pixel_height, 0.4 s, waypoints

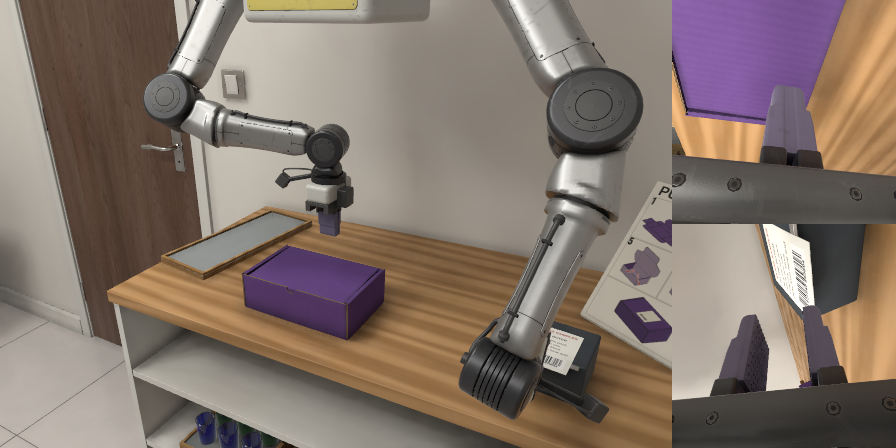R 281 466 624, 54 37 76, -22 93 -29, 30. L -17 414 972, 0 100 0, 51 0 86, 0. Base. Camera 581, 0 38 92, 100 1 0

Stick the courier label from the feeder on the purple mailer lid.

R531366088501502497500 L329227167500500500501 B500500500
